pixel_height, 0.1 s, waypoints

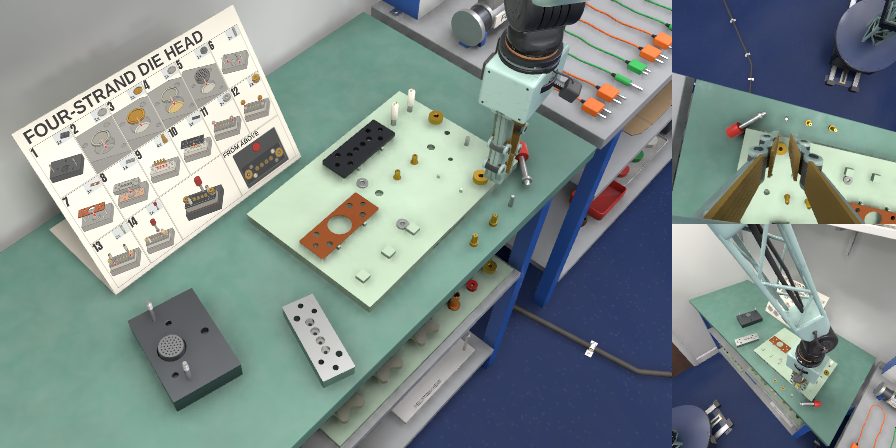R 283 958 867, 0 100 0, -60 0 -80, 20. Camera 1041, 0 79 61, 100 0 0

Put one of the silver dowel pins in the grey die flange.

R511177073
